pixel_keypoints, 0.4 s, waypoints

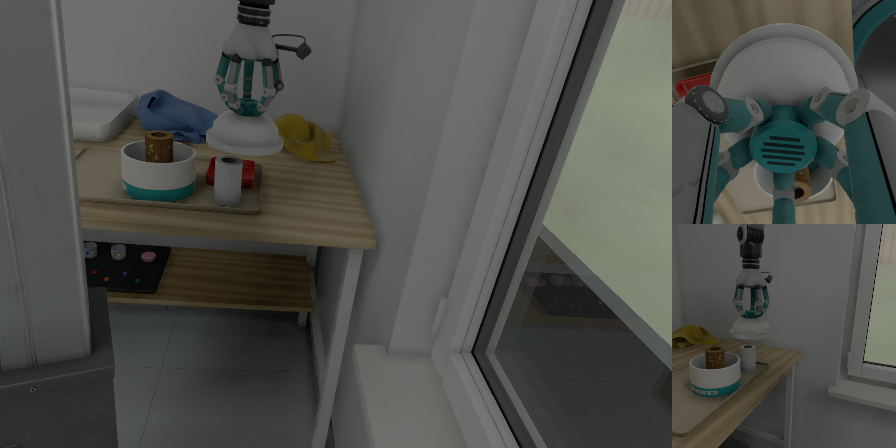R -172 -231 956, -15 89 44, -86 10 -49, 40, tips 0 -29 146, 27 -8 146, 16 23 146, -17 23 146, -28 -9 146. Base. Camera 454, 15 -88 -44

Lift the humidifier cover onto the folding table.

R487266520490360506467356533t500525487i467508480m481472479r519472480l533508480 B500500500
